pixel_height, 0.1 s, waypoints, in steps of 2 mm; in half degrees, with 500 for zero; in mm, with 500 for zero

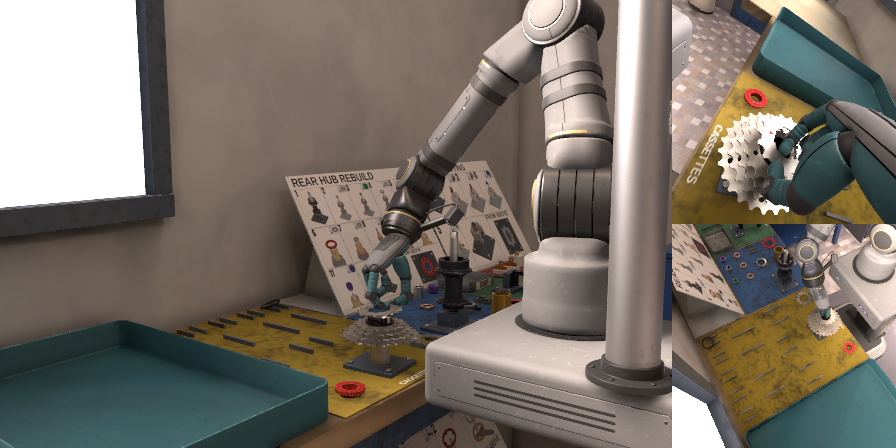R 79 261 978, 14 98 -13, -83 5 -55, 5, tips 16 26 90, 16 49 92, 6 38 53. Camera 1147, 0 13 99, 100 1 0

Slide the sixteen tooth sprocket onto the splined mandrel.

R391308444500499500495t500506497i501495497m500500500
